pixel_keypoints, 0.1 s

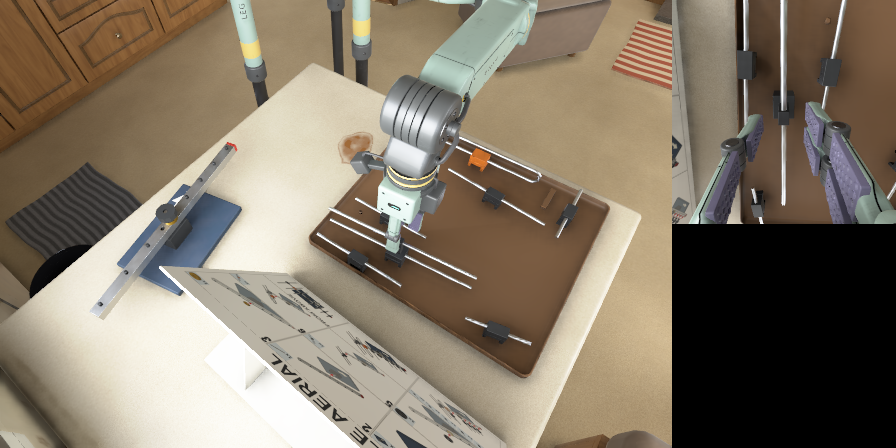R 103 10 669, 4 54 84, 52 -73 44, 41. Base. Camera 671, -4 -54 -84

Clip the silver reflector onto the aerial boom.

R570445513554533512571492511 B500500500
